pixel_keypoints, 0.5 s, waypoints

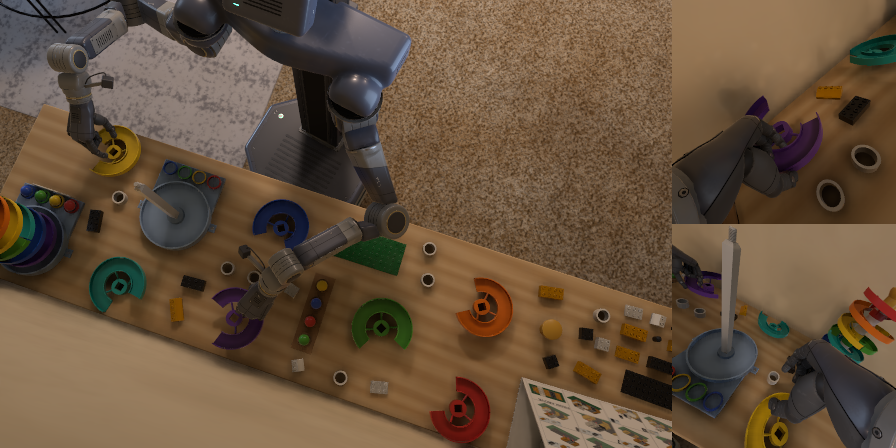R -599 -210 1416, 23 35 91, -27 92 -29, 28, tips 15 17 124, 15 76 126, 6 44 74, -10 40 66, -21 39 60. L -235 205 1453, -19 12 98, 58 -79 21, 20, tips 15 -22 124, 16 -70 125, 6 -44 67, -9 -40 59, -21 -40 54. Base. Camera 2250, 0 -21 -98

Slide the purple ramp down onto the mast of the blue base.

R243344500277366501269394499t500501500i500500500m500500500r500500500l500500500 L394586457400579460392587463t502479495i502519495m500500497r499499497l500499497
